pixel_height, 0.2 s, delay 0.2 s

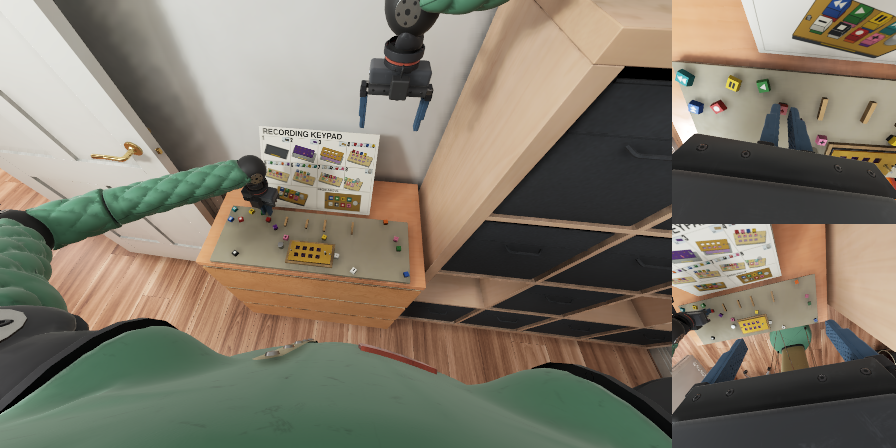R 120 344 494, 0 100 0, 100 0 -10, 110. L -252 740 534, 0 100 0, 97 0 -26, 13. Camera 804, 0 84 54, 100 0 0

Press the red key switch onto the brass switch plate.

R388122460500500500500 L267212057500500500500
